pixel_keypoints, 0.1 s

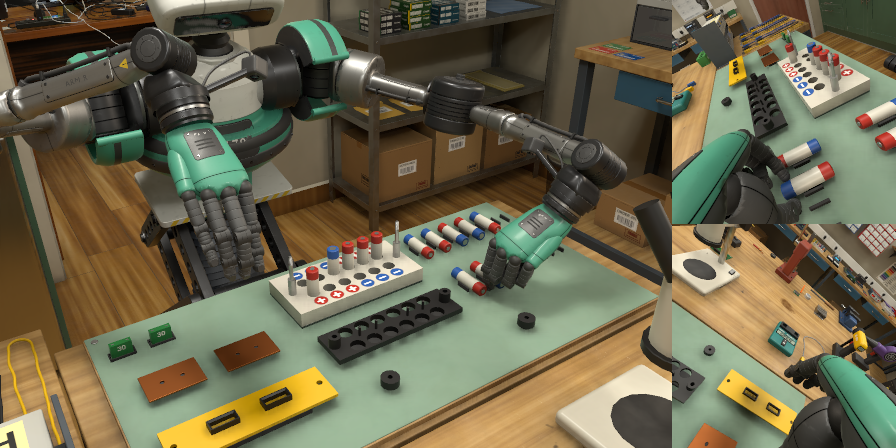R -121 19 763, 3 87 49, 52 40 -75, 96, tips 15 -12 123, 21 106 124, 4 106 125, -13 107 122, -28 104 102. L 252 84 1007, -10 75 65, 84 -28 46, 11, tips 15 -29 124, 15 -66 126, 6 -44 74, -9 -40 66, -21 -39 60. Base. Camera 1475, -3 -87 -49

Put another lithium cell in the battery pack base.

R384380500t500500500 L684493500668577499656586502t499500500i500501499m500500500r500500500l500500500 B500500500
